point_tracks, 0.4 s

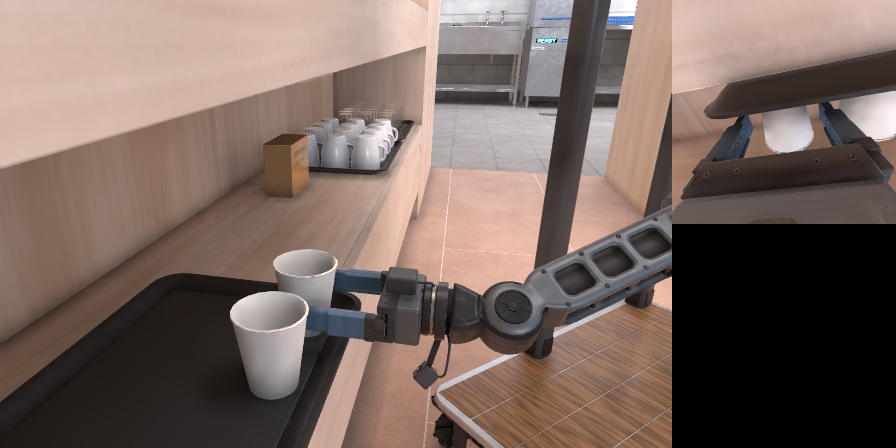R -12 95 638, -97 -7 23, -24 34 -91, 94. Camera 370, -1 -94 -35
0: (419.8, 307.3, 0.611)
1: (336.1, 277.1, 0.690)
2: (312.9, 319.7, 0.587)

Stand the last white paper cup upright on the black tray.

0: (492.6, 290.6, 0.580)
1: (396.2, 260.9, 0.659)
2: (382.8, 302.7, 0.556)
